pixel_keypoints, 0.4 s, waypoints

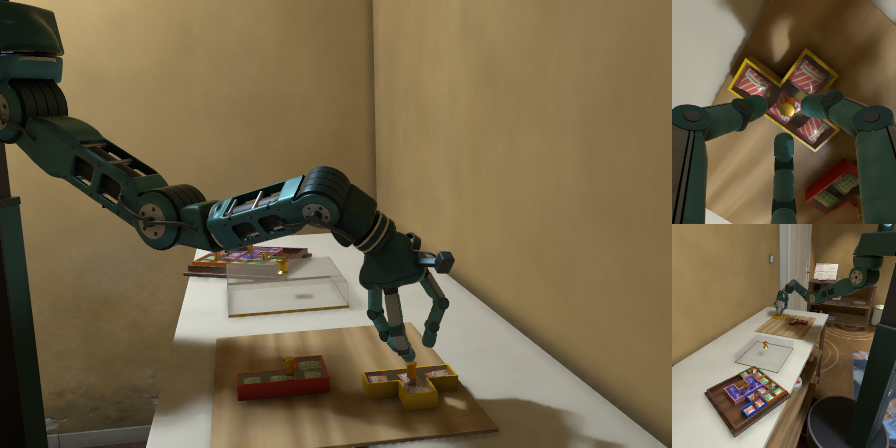R 105 167 925, 24 96 17, -94 27 -21, 34, tips 0 -25 152, 22 13 152, -22 13 152. Base. Camera 1214, -3 -98 -18

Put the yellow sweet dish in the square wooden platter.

R554559503591669503554689502t500501500i499499500m501499500 B500500500
